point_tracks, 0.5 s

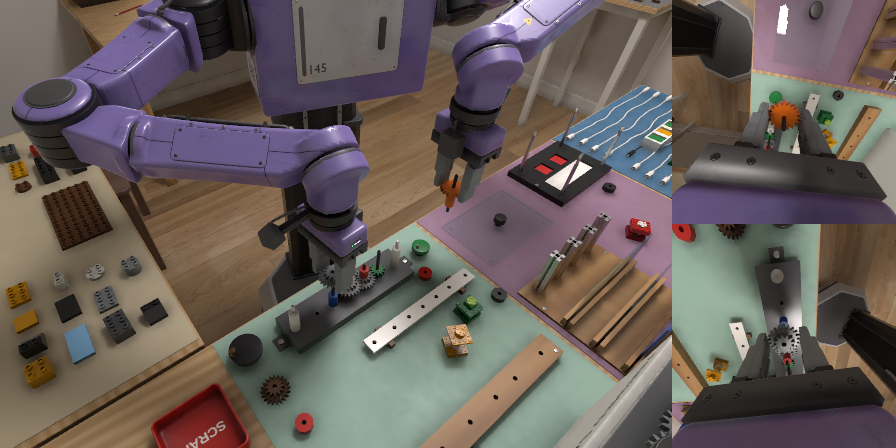R -6 75 634, 0 70 71, -67 -52 52, 42. L 197 -65 685, 0 71 71, 60 57 -56, 42. Base. Camera 1404, 0 -71 -71
0: (330.4, 216.0, 0.549)
1: (345.1, 284.0, 0.617)
2: (318.2, 260.3, 0.650)
10: (470.0, 120.8, 0.600)
11: (467.8, 194.1, 0.667)
12: (439.1, 174.9, 0.702)
base: (0.000, 0.000, 0.000)

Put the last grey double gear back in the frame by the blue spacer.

0: (330.0, 226.7, 0.563)
1: (342.7, 290.0, 0.635)
2: (320.6, 270.3, 0.662)
10: (470.0, 121.1, 0.600)
11: (465.4, 192.7, 0.670)
12: (441.3, 176.6, 0.700)
